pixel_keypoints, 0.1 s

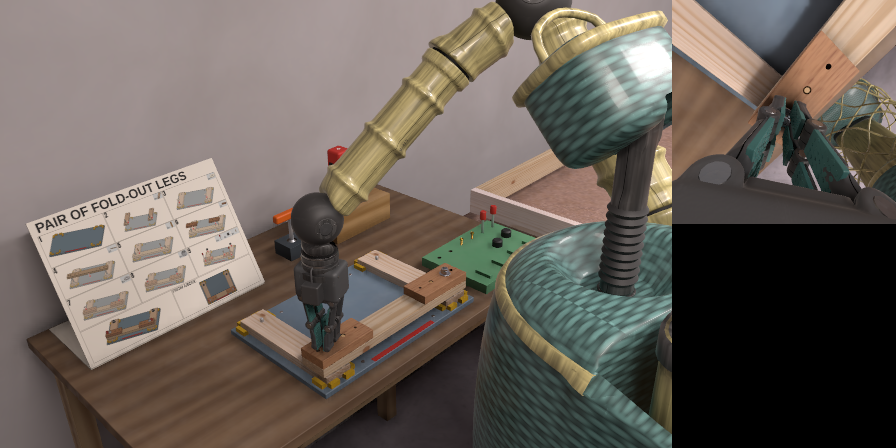R -18 197 1293, 5 89 45, 92 14 -38, 9. Camera 862, -5 -89 -46

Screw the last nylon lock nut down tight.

R485577499484660500493666499
